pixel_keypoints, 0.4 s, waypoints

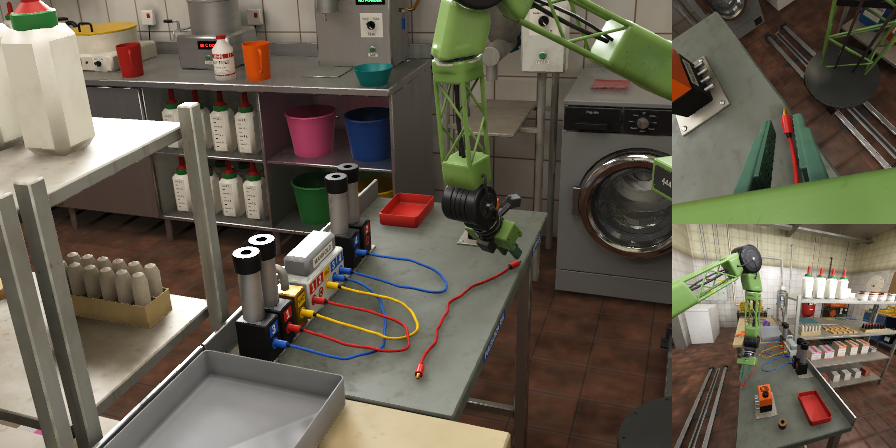R 409 69 1818, 54 47 70, 69 24 -69, 24. Base. Camera 845, -7 -92 -39

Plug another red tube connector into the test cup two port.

R655526510672559505679562514 B500500500
